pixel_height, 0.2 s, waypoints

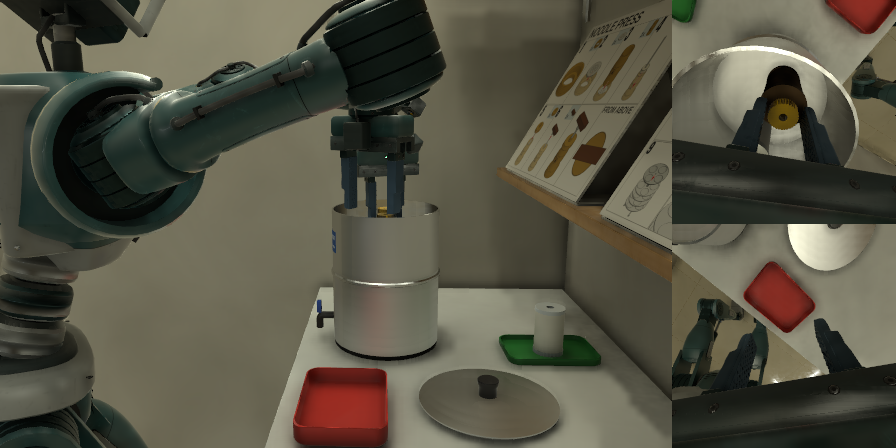R 48 133 795, 0 100 0, 79 0 -62, 63. L 84 192 1003, 0 100 0, -97 0 -24, 37. Base. Camera 448, 0 20 98, 100 2 0

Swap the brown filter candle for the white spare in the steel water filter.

R371201315 L384214257499560501500 B500500500
